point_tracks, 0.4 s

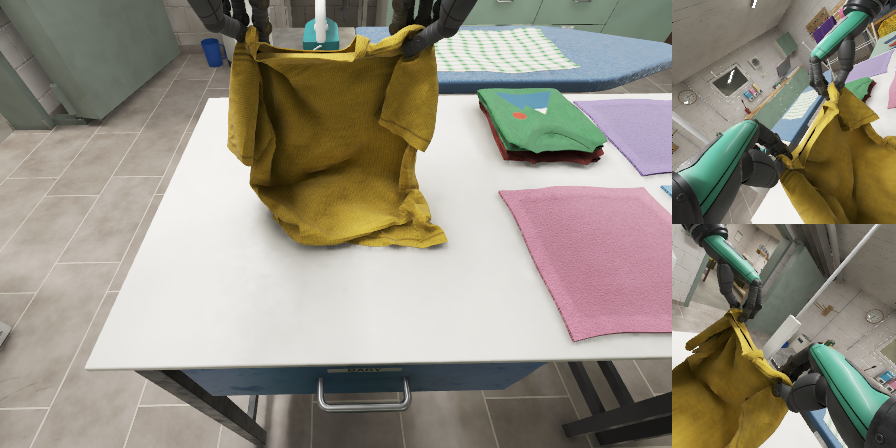R 86 -206 367, -25 35 90, -57 -81 15, 0, tips 18 45 122, 23 60 126, 4 58 125, -13 52 122, -27 54 109. L -95 -208 366, 25 35 90, -56 81 -15, 0, tips 9 -52 118, 21 -55 125, 4 -62 127, -13 -52 122, -28 -54 109. Base. Head 0 42. Camera 1281, 0 -64 -76
0: (479.7, -83.7, 0.259)
1: (415.7, 49.8, 0.365)
2: (405.1, 37.2, 0.369)
3: (0.018, 0.045, 0.122)
4: (0.023, 0.060, 0.126)
5: (0.004, 0.058, 0.125)
6: (-0.013, 0.052, 0.122)
7: (-0.027, 0.054, 0.109)
10: (179.8, -87.1, 0.258)
11: (246.7, 47.4, 0.365)
12: (257.3, 34.7, 0.368)
13: (0.009, -0.052, 0.118)
14: (0.021, -0.055, 0.125)
15: (0.004, -0.062, 0.127)
16: (-0.013, -0.052, 0.122)
17: (-0.028, -0.054, 0.109)
base: (0.000, 0.000, 0.000)
head: (-0.002, 0.734)

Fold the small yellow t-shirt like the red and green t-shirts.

0: (438.7, -14.1, 0.354)
1: (399.2, 76.5, 0.461)
2: (391.1, 66.4, 0.465)
3: (0.020, 0.075, 0.104)
4: (0.020, 0.037, 0.116)
5: (0.005, 0.048, 0.120)
6: (-0.013, 0.052, 0.121)
10: (223.0, -17.0, 0.353)
11: (264.1, 74.3, 0.460)
12: (272.2, 64.2, 0.463)
13: (0.019, -0.074, 0.105)
14: (0.020, -0.036, 0.116)
15: (0.005, -0.048, 0.120)
